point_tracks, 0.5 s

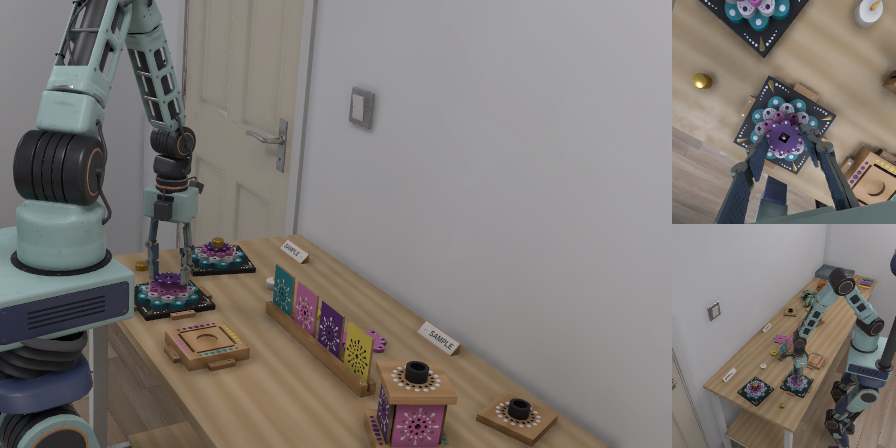R -348 98 1611, -10 94 33, 97 16 -16, 55. Base. Camera 723, 10 -94 -33
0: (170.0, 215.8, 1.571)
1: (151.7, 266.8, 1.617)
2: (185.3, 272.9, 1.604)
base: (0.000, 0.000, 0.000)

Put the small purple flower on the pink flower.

0: (169.6, 220.4, 1.574)
1: (154.4, 271.7, 1.619)
2: (181.7, 276.7, 1.609)
